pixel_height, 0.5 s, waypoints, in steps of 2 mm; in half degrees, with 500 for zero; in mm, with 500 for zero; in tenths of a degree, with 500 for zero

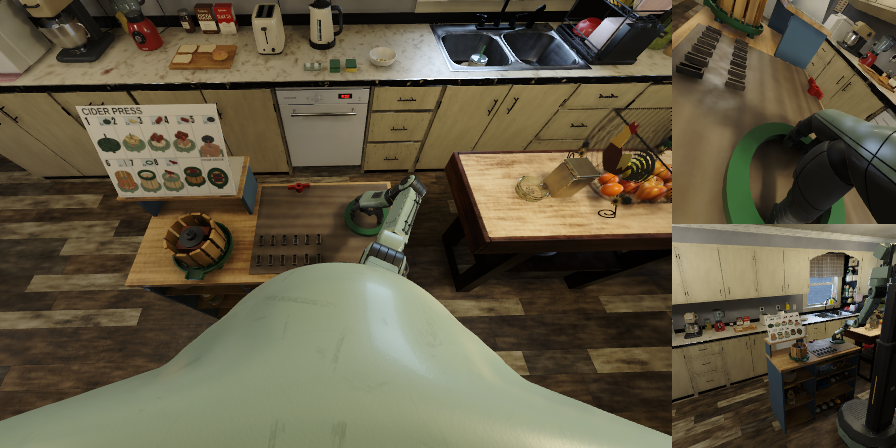R 129 886 531, -1 100 -8, -88 3 47, 53, tips 10 8 150, 29 121 149, 7 40 99, -17 123 145. Base. Camera 1743, 0 87 50, 100 0 0

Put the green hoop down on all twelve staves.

R346221449501493500545t502463490i506517494m500500499r493516494 B500500500
